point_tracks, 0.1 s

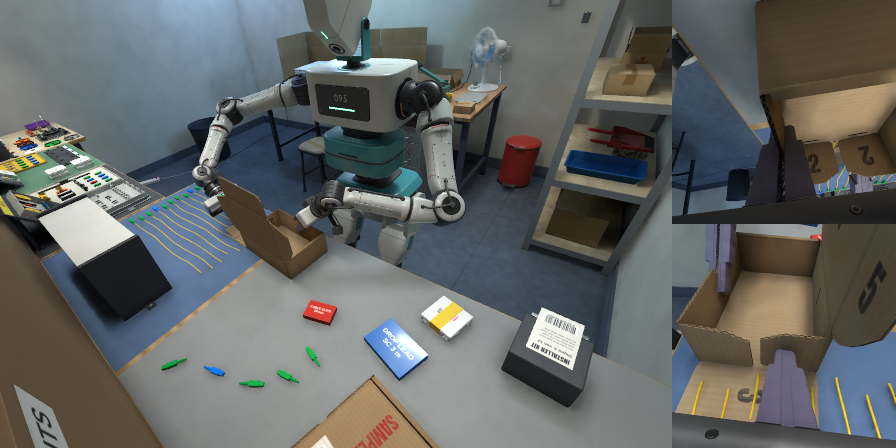R -290 21 1042, 68 73 -10, -67 56 -49, 0. L -119 12 1027, -43 34 84, -68 49 -55, 3. Base. Camera 660, -11 -79 -60
0: (227.4, 203.8, 1.054)
1: (252.4, 227.4, 1.047)
2: (247.7, 230.7, 1.037)
10: (312.7, 213.3, 0.927)
11: (296.9, 228.1, 1.021)
12: (301.9, 224.8, 1.033)
base: (0.000, 0.000, 0.000)

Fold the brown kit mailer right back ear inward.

0: (230.1, 207.5, 1.042)
1: (255.7, 230.5, 1.029)
2: (250.9, 234.0, 1.019)
10: (312.6, 213.2, 0.927)
11: (297.2, 227.9, 1.022)
12: (301.6, 225.0, 1.033)
